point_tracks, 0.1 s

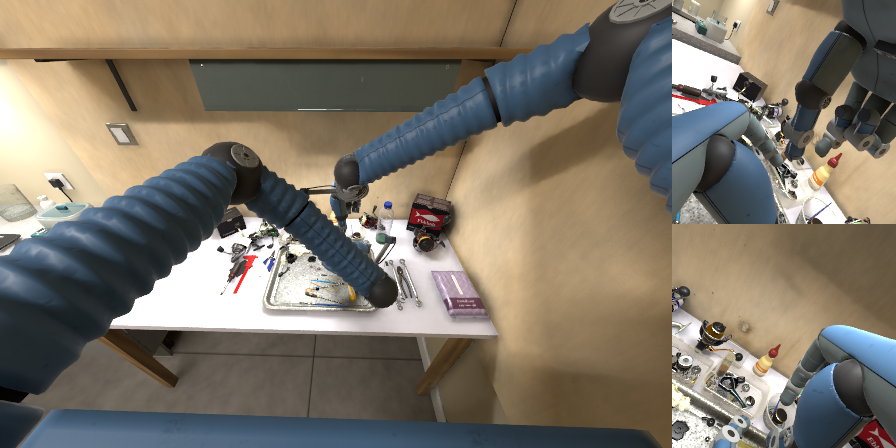R 25 -11 816, 4 74 68, 3 -68 74, 21, tips 26 42 198, 28 108 200, 11 69 119, -18 65 107. L 47 64 837, 25 -17 95, 96 18 -22, 69, tips 27 -10 198, 26 -139 200, 11 -70 119, -18 -64 106. Camera 697, 0 -78 -63
0: (341.0, 192.6, 0.735)
1: (341.7, 223.7, 0.801)
2: (341.8, 216.2, 0.831)
3: (0.026, 0.042, 0.198)
4: (0.028, 0.108, 0.200)
5: (0.011, 0.069, 0.119)
6: (-0.018, 0.065, 0.107)
10: (340.1, 249.2, 0.723)
11: (359.2, 242.4, 0.828)
12: (336.1, 237.8, 0.847)
13: (0.027, -0.010, 0.198)
14: (0.026, -0.139, 0.200)
15: (0.011, -0.070, 0.119)
16: (-0.018, -0.064, 0.106)

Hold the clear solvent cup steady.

done
